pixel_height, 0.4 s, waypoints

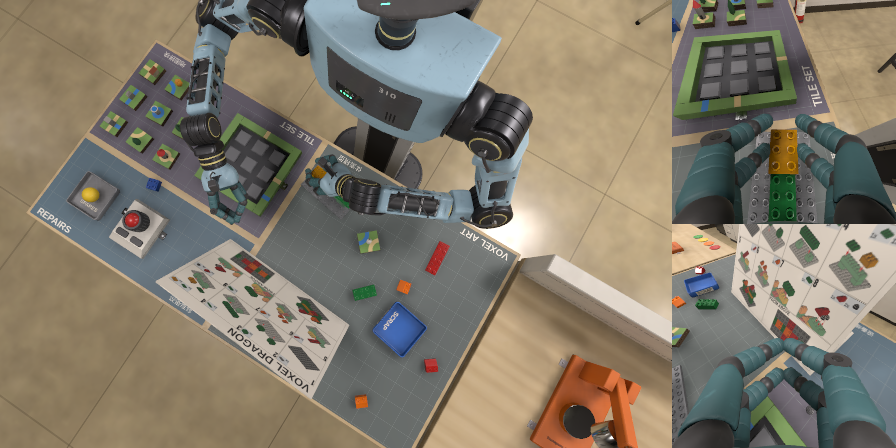R -262 950 168, 21 59 -78, -97 0 -26, 0, tips 19 -7 130, 19 6 130, -19 6 130, -19 -7 130. L -57 1026 305, -53 70 48, 67 -1 75, 22, tips 19 19 131, 19 -19 131, -19 -21 132, -19 21 132. Base. Camera 1115, -1 99 15, 100 1 0

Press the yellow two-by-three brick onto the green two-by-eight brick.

R233214166500500500501t500501499i500497499m500496499r500502499 L317171086500499500501t500500500i500500500m500523491r500476490
